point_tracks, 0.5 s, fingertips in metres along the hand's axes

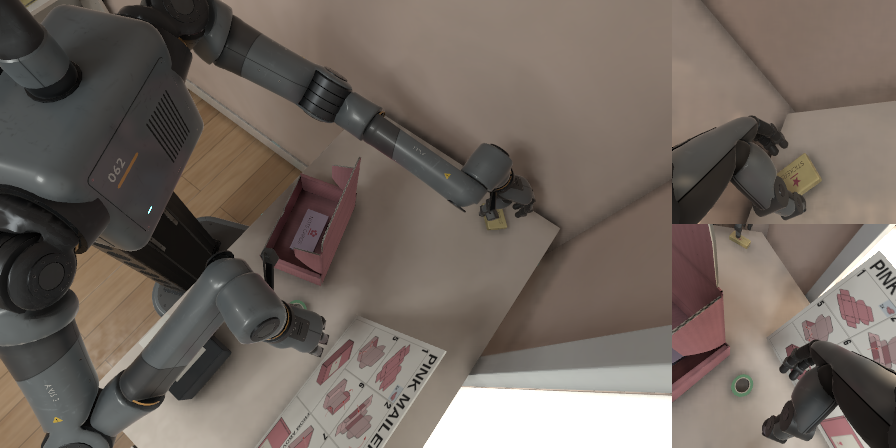R -84 189 722, -36 26 90, 90 36 26, 66, tips 17 5 123, 27 87 125, 6 88 125, -16 88 121. L 395 -31 914, -1 38 93, -100 7 -4, 68, tips 17 -5 123, 27 -89 125, 6 -89 124, -16 -90 121. Base. Camera 878, 1 -38 -92
0: (309.5, 321.1, 0.614)
1: (268.9, 316.4, 0.710)
2: (311.3, 329.7, 0.733)
3 thumb: (0.017, 0.005, 0.123)
4 index: (0.027, 0.087, 0.125)
5 middle: (0.006, 0.088, 0.125)
6 ring: (-0.016, 0.088, 0.121)
10: (523.9, 186.5, 0.803)
11: (482.2, 211.1, 0.912)
12: (518.2, 208.6, 0.916)
13 thumb: (0.017, -0.005, 0.123)
14 index: (0.027, -0.089, 0.125)
15 middle: (0.006, -0.089, 0.124)
16 ring: (-0.016, -0.090, 0.121)
base: (0.000, 0.000, 0.000)

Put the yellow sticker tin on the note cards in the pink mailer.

0: (309.3, 320.5, 0.614)
1: (268.5, 315.8, 0.710)
2: (311.3, 329.3, 0.733)
4 index: (0.028, 0.088, 0.125)
10: (520.2, 189.4, 0.817)
11: (480.3, 213.5, 0.927)
12: (515.9, 210.5, 0.930)
13 thumb: (0.017, -0.006, 0.123)
14 index: (0.028, -0.089, 0.125)
16 ring: (-0.017, -0.090, 0.121)
